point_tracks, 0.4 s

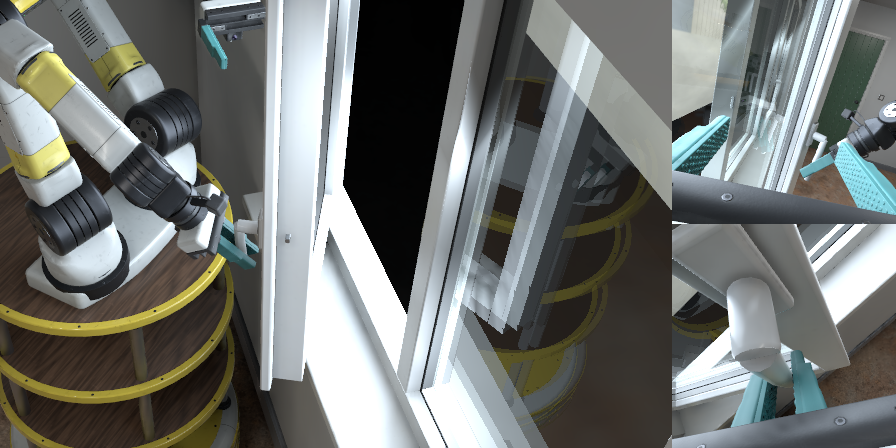R -150 54 1616, 54 49 68, -13 85 -51, 17. L -144 -300 1687, 40 71 -58, -91 22 -36, 110. Camera 2355, 6 -71 -70
0: (201.6, 219.8, 1.534)
1: (248.7, 245.3, 1.625)
2: (244.8, 264.1, 1.606)
10: (231.0, 13.9, 1.757)
11: (218.8, 59.2, 1.664)
12: (287.7, 47.7, 1.710)

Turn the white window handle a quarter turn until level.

0: (202.5, 220.8, 1.533)
1: (251.9, 230.2, 1.629)
2: (250.1, 242.3, 1.625)
10: (231.0, 13.9, 1.757)
11: (218.8, 59.2, 1.664)
12: (287.7, 47.6, 1.710)
